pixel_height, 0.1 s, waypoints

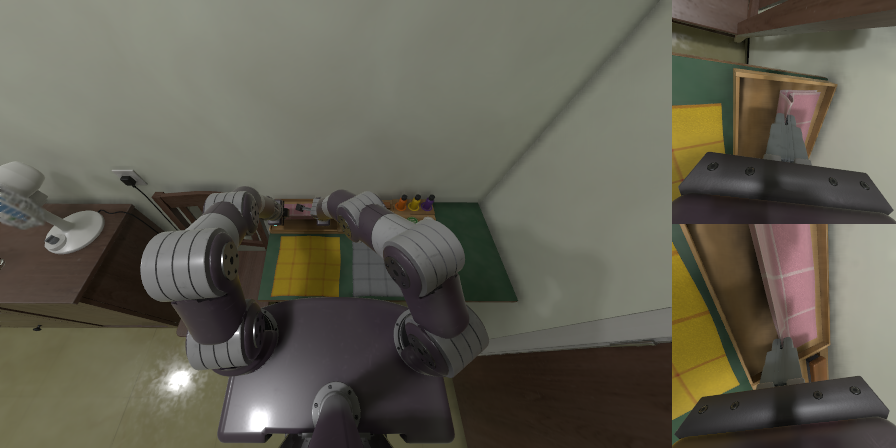R -44 790 533, 1 88 47, 1 -47 88, 2. L -223 790 534, 0 88 47, 0 -47 88, 2. Base. Head 0 58. Camera 848, 0 85 53, 100 0 0

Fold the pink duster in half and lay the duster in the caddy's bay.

R325221042498500500501 L282220042498500501501 B500500500 E504497
